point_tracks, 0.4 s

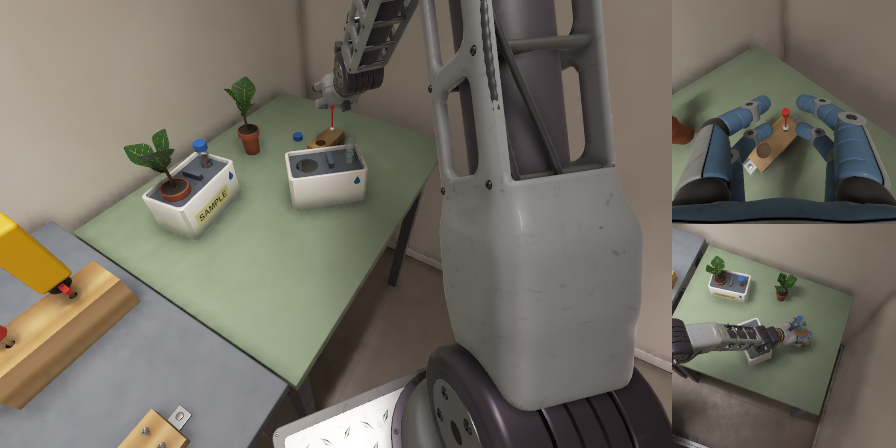R -7 -336 825, -19 -20 96, 97 -19 16, 28, tips 18 -22 147, 18 22 147, -18 22 147, -18 -22 147. Base. Camera 539, 0 -66 -75
0: (342.3, 85.5, 0.710)
1: (323.6, 96.8, 0.821)
2: (341.3, 94.5, 0.829)
3: (0.018, -0.022, 0.147)
4: (0.018, 0.022, 0.147)
5: (-0.018, 0.022, 0.147)
6: (-0.018, -0.022, 0.147)
base: (0.000, 0.000, 0.000)

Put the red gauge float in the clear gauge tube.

0: (342.2, 86.1, 0.715)
1: (323.8, 96.9, 0.827)
2: (341.2, 94.7, 0.834)
4: (0.018, 0.021, 0.146)
